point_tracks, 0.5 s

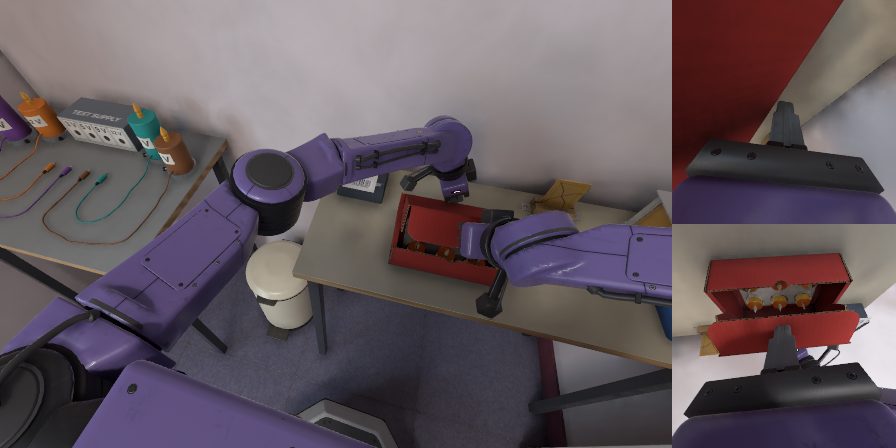R 235 22 548, 6 -4 100, -100 -7 6, 0. L 279 -63 728, 41 41 82, -4 -89 46, 0. Base. Camera 618, 0 -59 -81
0: (501.4, 242.1, 0.429)
1: (475.2, 235.7, 0.548)
2: (463.5, 234.9, 0.549)
10: (449.1, 167.6, 0.630)
11: (453.8, 192.4, 0.732)
12: (455.7, 199.7, 0.723)
base: (0.000, 0.000, 0.000)

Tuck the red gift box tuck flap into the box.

0: (500.4, 243.8, 0.431)
1: (474.5, 237.0, 0.551)
2: (462.9, 236.2, 0.552)
10: (447.9, 171.1, 0.624)
11: (452.8, 195.4, 0.727)
12: (454.8, 202.8, 0.718)
